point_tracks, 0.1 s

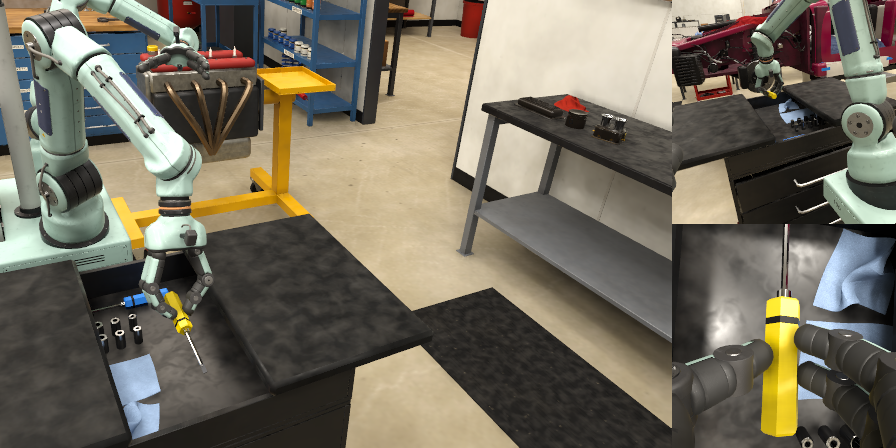R -303 158 1111, 0 99 11, -84 6 -53, 15, tips 0 -19 175, 15 16 177, -15 20 178. L -474 -455 1707, 13 55 -83, -99 0 -15, 152, tips 0 92 177, 15 -91 178, -15 -91 178. Camera 1748, 8 -87 -48
0: (175.2, 243.5, 1.098)
1: (186.0, 304.3, 1.120)
2: (168.0, 306.7, 1.102)
3: (0.000, -0.019, 0.175)
4: (0.015, 0.016, 0.177)
5: (-0.015, 0.020, 0.178)
10: (177.9, 55.8, 1.806)
11: (143.5, 67.2, 1.694)
12: (203.8, 69.5, 1.720)
13: (0.000, 0.092, 0.177)
14: (0.015, -0.091, 0.178)
15: (-0.015, -0.091, 0.178)

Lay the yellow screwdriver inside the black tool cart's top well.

0: (174.9, 243.7, 1.099)
1: (181.9, 305.0, 1.116)
2: (171.5, 306.4, 1.106)
3: (0.000, 0.009, 0.160)
4: (0.015, -0.003, 0.169)
5: (-0.015, -0.007, 0.165)
10: (177.9, 55.8, 1.806)
11: (143.5, 67.2, 1.694)
12: (203.8, 69.4, 1.720)
